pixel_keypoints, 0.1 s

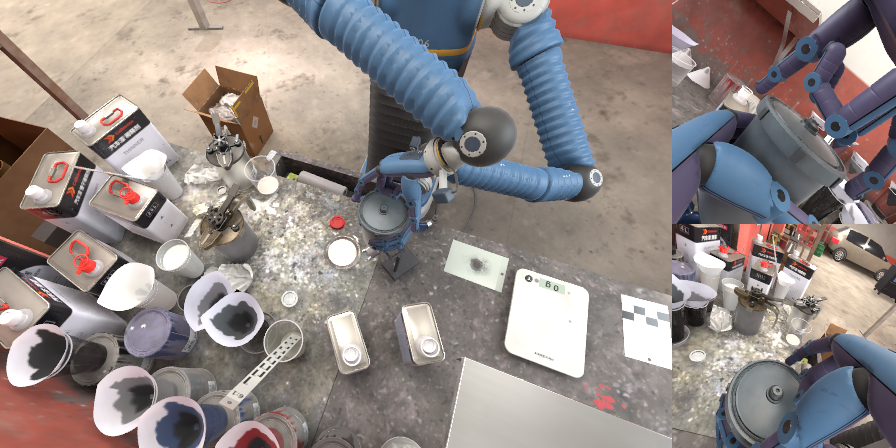R 104 -26 640, -12 67 73, -81 -49 33, 82, tips 15 -24 140, 15 113 142, 7 34 74, -9 32 65. L 70 0 690, -92 38 -7, -37 -81 45, 101, tips 15 29 136, 23 -91 141, 6 -82 144, -10 -87 139. Camera 834, -7 -44 -89

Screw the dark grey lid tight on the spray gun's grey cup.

R556410488576485510524470489t500498499i500499500m500501506r500499505 L579468499521470495541528505t500470509i499527499m500526491r501511498
